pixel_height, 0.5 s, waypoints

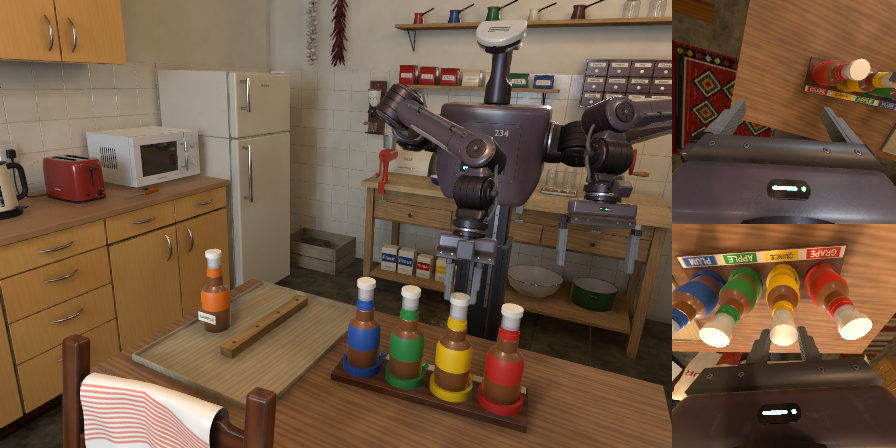R 260 408 862, -9 97 -23, 94 0 -35, 39. L 513 331 859, -6 97 -23, -96 0 27, 110. Base. Camera 646, 1 29 96, 100 -3 0

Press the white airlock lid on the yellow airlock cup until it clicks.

R459300226503500499489 L593262315 B500500500
